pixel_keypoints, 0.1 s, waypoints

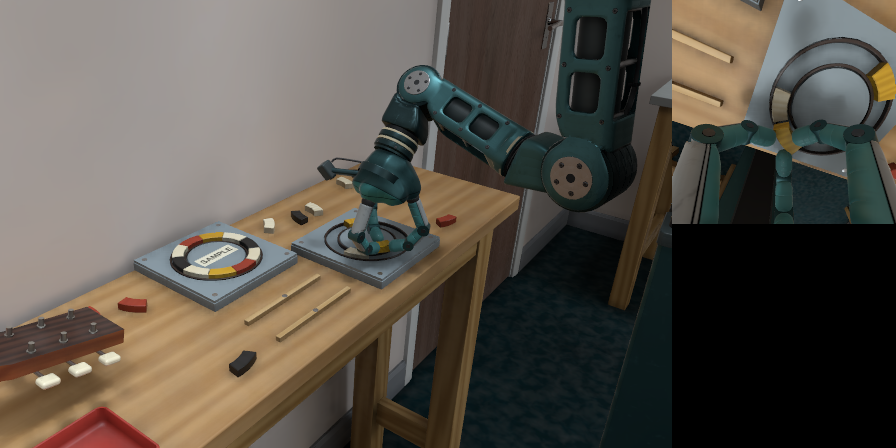R 70 39 988, -3 90 44, 69 -30 66, 21, tips 0 -19 136, 16 9 136, -16 9 136. Base. Camera 508, 3 -89 -45

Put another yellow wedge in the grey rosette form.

R549441505539551511549543500t500501499i495497497m503498498 B500500500
